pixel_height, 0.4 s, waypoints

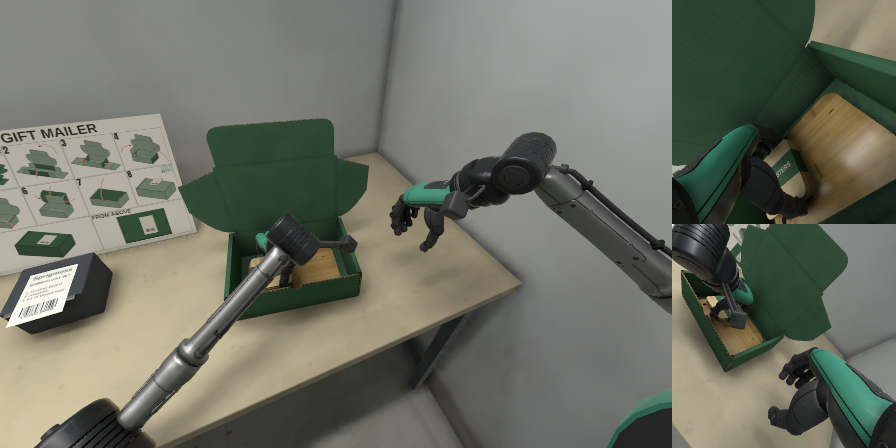R 148 351 349, 1 100 -1, -63 1 77, 41, tips 15 19 124, 21 75 125, 4 74 125, -13 76 122, -27 78 109. L -119 472 363, -26 96 -6, 24 0 -97, 82, tips 16 2 125, 21 -94 125, 4 -95 125, -12 -95 122, -28 -92 108. Base. Head -10 38. Camera 504, 1 68 74, 100 -1 0

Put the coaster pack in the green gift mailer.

R411236153500500500501t500500500i500499500m500499500r500499500l500500500 L279268032500500500507t500504500i500496500m500496500r500496500l500497499 B500500500 E500500
